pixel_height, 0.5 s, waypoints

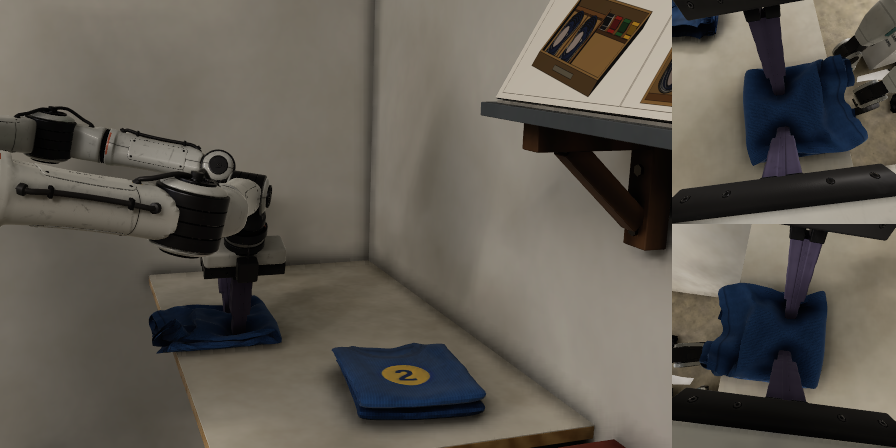R -156 466 1323, -10 94 33, 96 0 29, 0. L -181 466 1409, 12 93 -36, -95 1 -30, 0. Base. Camera 489, 0 21 98, 100 -2 0

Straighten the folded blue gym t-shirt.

R232327021500500500501 L223311021500500501500 B500500500
